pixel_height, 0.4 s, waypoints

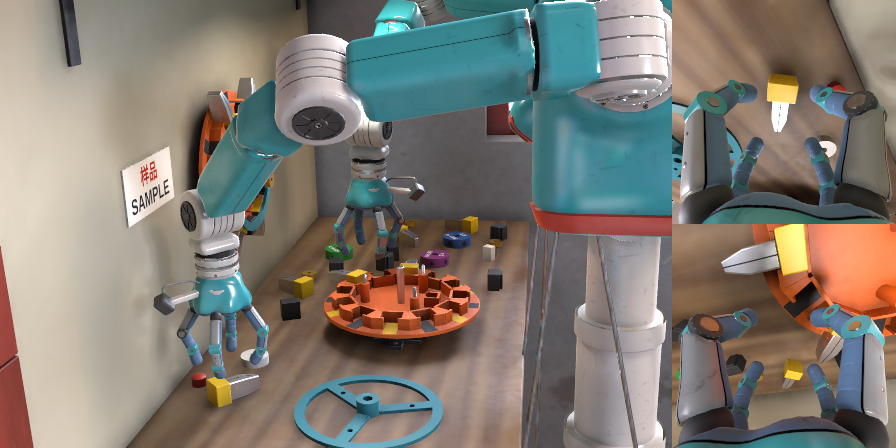R 38 487 1467, -2 100 2, -94 -1 -35, 72, tips 0 -40 123, 40 0 123, 0 45 123, -40 0 123. L -180 528 1122, 0 100 0, -100 0 6, 67, tips 0 40 124, 41 0 123, 0 -40 123, -41 0 123. Base. Camera 592, -1 29 96, 100 5 0

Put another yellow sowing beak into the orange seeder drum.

R297253080499532513497t500500500i500500500m500496500r500500500 L224356064t500500500i500500500m500500500r500500500 B500500500
